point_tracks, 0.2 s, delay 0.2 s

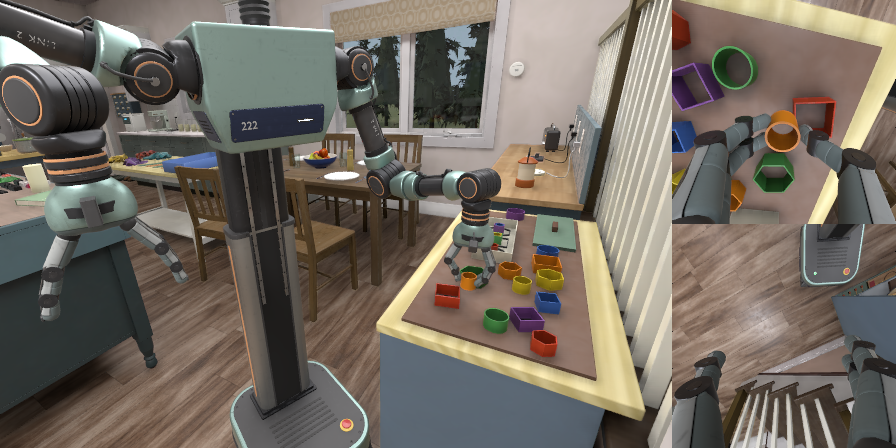R -287 85 445, 5 93 37, 83 -25 51, 126, tips 0 -75 146, 12 74 147, -12 74 147. L 328 132 831, 5 93 36, -91 -11 39, 28, tips 0 23 145, 12 -22 146, -12 -22 146. Base. Camera 534, -5 -93 -36
0: (90.2, 200.6, 0.401)
1: (49.8, 307.2, 0.408)
2: (177.5, 269.3, 0.482)
3: (0.000, -0.075, 0.146)
4: (0.012, 0.074, 0.147)
5: (-0.012, 0.074, 0.147)
10: (472.4, 231.6, 0.787)
11: (457.2, 274.5, 0.840)
12: (477.8, 277.8, 0.821)
13: (0.000, 0.023, 0.145)
14: (0.012, -0.022, 0.146)
15: (-0.012, -0.022, 0.146)
base: (0.000, 0.000, 0.000)

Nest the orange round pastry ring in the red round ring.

0: (91.1, 199.9, 0.402)
1: (50.7, 306.3, 0.409)
2: (178.1, 268.7, 0.483)
10: (482.5, 218.5, 0.863)
11: (470.8, 259.0, 0.913)
12: (484.1, 260.9, 0.900)
13: (0.000, 0.013, 0.142)
14: (0.012, -0.013, 0.144)
15: (-0.012, -0.015, 0.144)
